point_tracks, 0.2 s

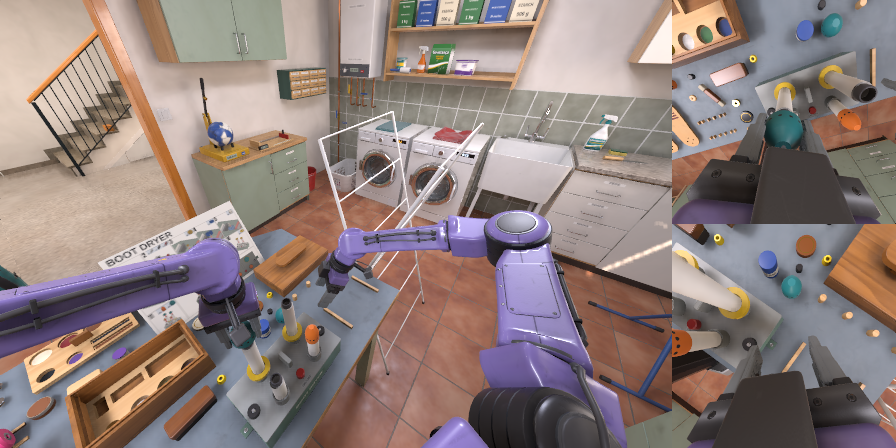R -42 208 709, -42 76 49, -15 -59 79, 68. L -195 231 490, -1 80 60, 92 -23 32, 48. Base. Camera 744, 0 -80 -59
0: (337.9, 264.9, 0.651)
1: (322.7, 304.1, 0.675)
2: (319.7, 280.4, 0.744)
10: (226.7, 298.1, 0.419)
11: (258.7, 326.9, 0.501)
12: (224.7, 339.5, 0.479)
base: (0.000, 0.000, 0.000)

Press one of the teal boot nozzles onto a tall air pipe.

0: (337.9, 265.0, 0.650)
1: (322.7, 304.2, 0.675)
2: (319.7, 280.4, 0.744)
10: (226.9, 298.5, 0.419)
11: (256.5, 328.1, 0.500)
12: (227.5, 338.9, 0.481)
